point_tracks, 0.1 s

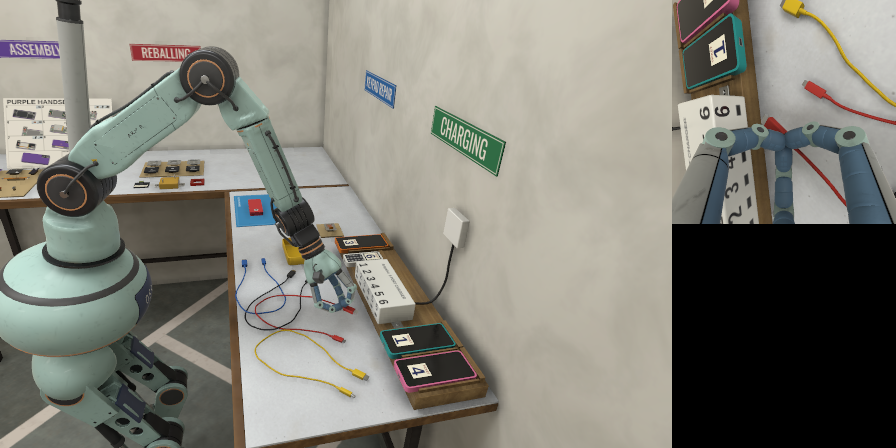R 19 201 1031, 46 87 14, -75 30 60, 2, tips 0 -7 131, 9 4 132, -9 5 132. Base. Camera 708, 5 -88 -46
0: (319.5, 263.3, 1.014)
1: (346.2, 305.3, 1.025)
2: (339.5, 306.9, 1.037)
3: (0.000, -0.007, 0.131)
4: (0.009, 0.004, 0.132)
5: (-0.009, 0.005, 0.132)
base: (0.000, 0.000, 0.000)

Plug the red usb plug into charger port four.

0: (319.5, 261.4, 1.008)
1: (345.8, 303.4, 1.023)
2: (339.4, 305.0, 1.034)
3: (0.000, -0.005, 0.131)
4: (0.004, 0.002, 0.129)
5: (-0.004, 0.003, 0.129)
